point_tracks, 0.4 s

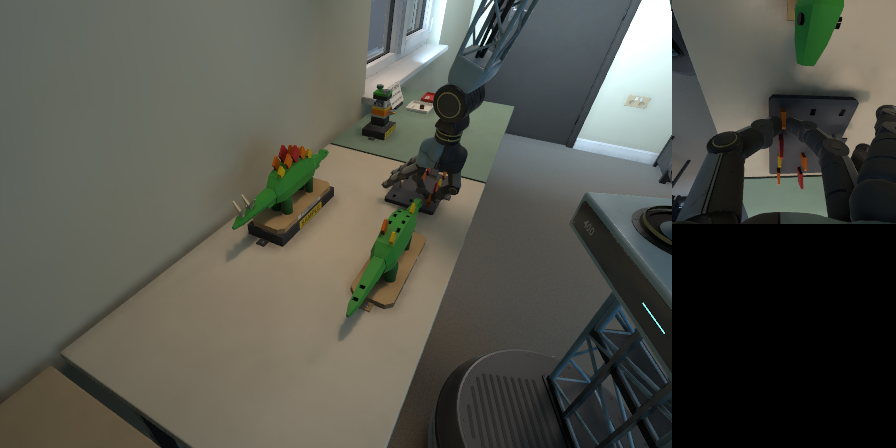R 257 -82 962, -1 67 74, -89 -35 30, 0, tips 0 -13 174, 30 119 161, 0 9 177, -30 115 165. Base. Camera 569, 2 -79 -61
0: (440.4, 157.0, 0.872)
1: (433.6, 193.9, 0.959)
2: (426.4, 191.5, 0.965)
3: (0.000, -0.013, 0.174)
4: (0.030, 0.119, 0.161)
5: (0.000, 0.009, 0.177)
6: (-0.030, 0.115, 0.165)
base: (0.000, 0.000, 0.000)

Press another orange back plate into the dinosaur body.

0: (443.6, 138.9, 0.829)
1: (435.7, 179.1, 0.916)
2: (428.3, 176.6, 0.922)
3: (0.000, 0.024, 0.150)
4: (0.030, 0.106, 0.170)
5: (0.000, -0.044, 0.134)
6: (-0.030, 0.109, 0.170)
